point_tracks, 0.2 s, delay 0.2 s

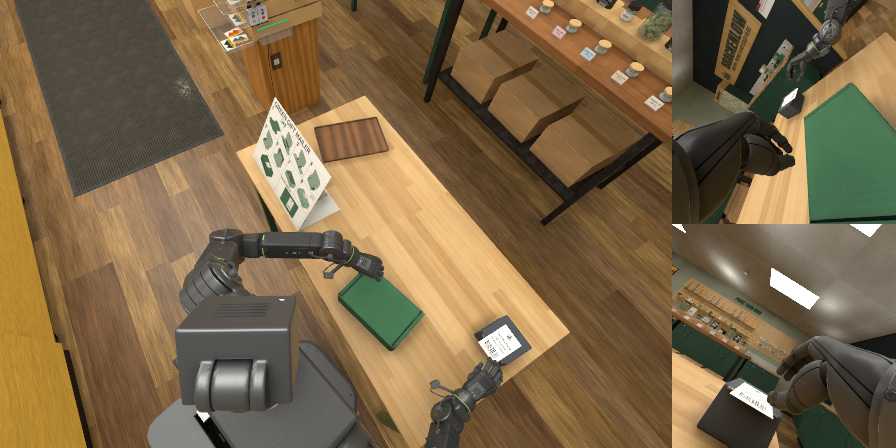R 444 415 1021, 56 -30 77, 51 -60 -61, 24, tips 13 22 105, 17 57 105, 3 58 105, -11 58 102, -23 60 92. L 119 166 1090, 30 39 87, -88 -25 41, 0, tips 13 -38 104, 18 -54 105, 3 -42 105, -11 -42 102, -23 -44 92. Base. Camera 1219, 1 -44 -90
0: (474.3, 389.7, 0.929)
1: (478.8, 365.0, 1.034)
2: (490.2, 359.7, 1.008)
3: (0.013, 0.022, 0.105)
4: (0.017, 0.057, 0.105)
5: (0.003, 0.058, 0.105)
6: (-0.011, 0.058, 0.102)
7: (-0.023, 0.060, 0.092)
10: (364.0, 264.6, 0.986)
11: (369.6, 274.4, 1.094)
12: (375.4, 276.3, 1.086)
13: (0.013, -0.038, 0.104)
14: (0.018, -0.054, 0.105)
15: (0.003, -0.042, 0.105)
16: (-0.011, -0.042, 0.102)
17: (-0.023, -0.044, 0.092)
base: (0.000, 0.000, 0.000)

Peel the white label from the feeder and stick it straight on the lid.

0: (477.0, 379.5, 0.976)
1: (481.1, 357.0, 1.081)
2: (492.1, 351.9, 1.055)
3: (0.013, 0.021, 0.105)
4: (0.017, 0.058, 0.105)
7: (-0.023, 0.061, 0.092)
10: (363.9, 264.7, 0.986)
11: (369.4, 274.4, 1.094)
12: (375.4, 276.4, 1.086)
13: (0.013, -0.037, 0.104)
14: (0.018, -0.045, 0.105)
